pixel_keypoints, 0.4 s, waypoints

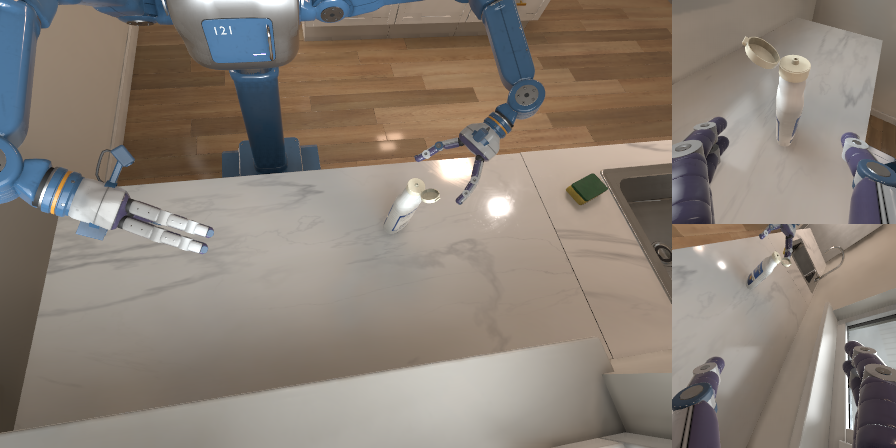R -220 11 514, 79 32 52, 51 12 -85, 126, tips 0 -75 145, 12 74 147, -12 74 147. L 252 -112 808, -67 67 32, -61 -74 28, 126, tips 0 73 146, 12 -70 147, -12 -70 147. Camera 837, 7 -42 -90

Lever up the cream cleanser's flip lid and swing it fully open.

R264468498349500499362521498t500500500i500501500m500501500 L650365495587389497631456495t500503499i500496499m500496499
